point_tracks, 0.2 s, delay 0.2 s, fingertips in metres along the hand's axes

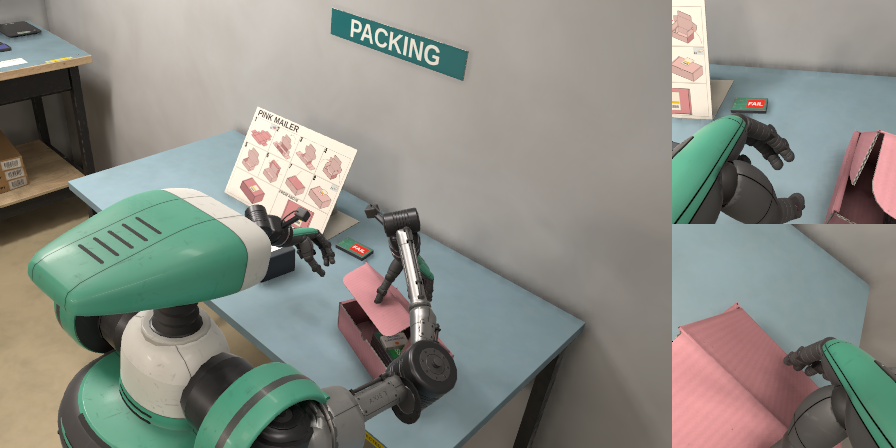R 135 162 1405, -33 88 35, 74 1 67, 96, tips 15 -9 123, 21 104 125, 4 106 126, -13 107 122, -27 103 103. L -28 100 1523, 50 82 29, -34 49 -80, 33, tips 15 -23 124, 24 -71 126, 6 -71 125, -10 -40 66, -22 -39 60. Base. Camera 1911, 6 -84 -54
0: (415.9, 249.4, 1.364)
1: (377.6, 297.7, 1.367)
2: (413.1, 294.5, 1.444)
3 thumb: (0.015, -0.009, 0.123)
4 index: (0.021, 0.104, 0.125)
5 middle: (0.004, 0.106, 0.126)
6 ring: (-0.013, 0.107, 0.122)
7 little: (-0.027, 0.103, 0.103)
10: (298.1, 223.9, 1.488)
11: (319.6, 270.7, 1.502)
12: (327.4, 258.7, 1.545)
13 thumb: (0.015, -0.023, 0.124)
14 index: (0.024, -0.071, 0.126)
15 middle: (0.006, -0.071, 0.125)
16 ring: (-0.010, -0.040, 0.066)
17 little: (-0.022, -0.039, 0.060)
base: (0.000, 0.000, 0.000)

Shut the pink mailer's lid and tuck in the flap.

0: (414.0, 249.2, 1.361)
1: (375.0, 297.0, 1.366)
2: (411.9, 294.5, 1.441)
3 thumb: (0.015, -0.008, 0.123)
4 index: (0.021, 0.106, 0.124)
5 middle: (0.004, 0.107, 0.126)
6 ring: (-0.013, 0.107, 0.121)
7 little: (-0.028, 0.105, 0.102)
10: (298.1, 223.9, 1.488)
11: (319.6, 270.7, 1.502)
12: (327.5, 258.7, 1.545)
13 thumb: (0.015, -0.023, 0.125)
14 index: (0.023, -0.072, 0.126)
16 ring: (-0.010, -0.040, 0.065)
17 little: (-0.021, -0.039, 0.060)
